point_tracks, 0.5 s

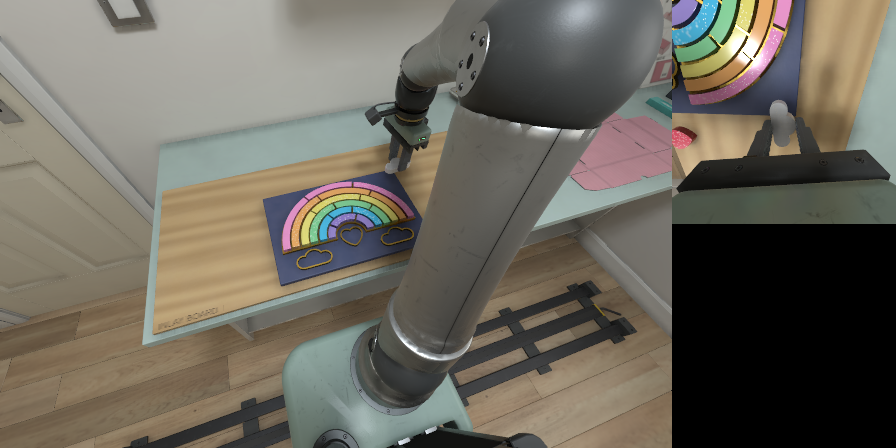R 154 -158 671, 0 56 83, -42 -75 51, 33. Base. Head -17 55. Camera 1333, 0 -57 -82
0: (407.6, 117.0, 0.572)
1: (402.5, 166.5, 0.657)
2: (391.2, 153.1, 0.684)
base: (0.000, 0.000, 0.000)
head: (-0.300, 0.963)

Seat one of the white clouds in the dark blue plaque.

0: (411.7, 161.2, 0.495)
1: (403.6, 209.6, 0.582)
2: (394.6, 195.5, 0.605)
head: (-0.302, 0.963)
